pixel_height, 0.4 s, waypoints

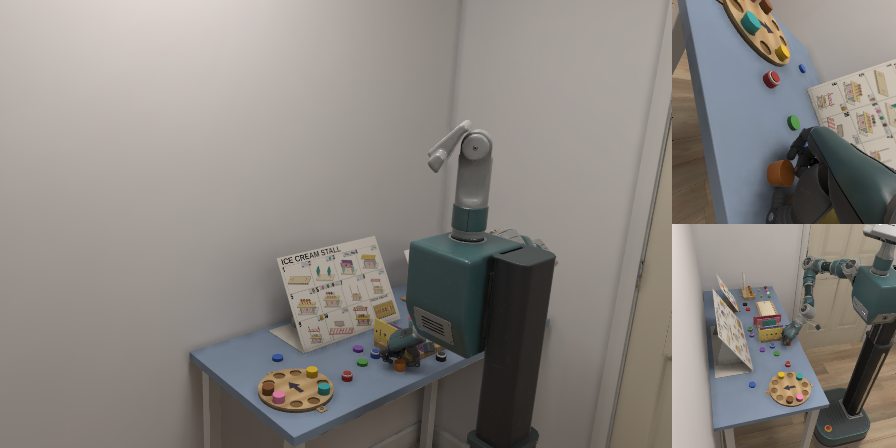R 223 898 1622, 7 96 29, -97 0 24, 26, tips 16 19 107, 16 75 108, 6 44 74, -10 40 66, -21 39 59. Base. Camera 910, 1 28 96, 100 -4 0

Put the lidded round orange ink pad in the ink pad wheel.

R399365009500500500487t501506499i501492499m500500500r500501499l500500500 B500500500
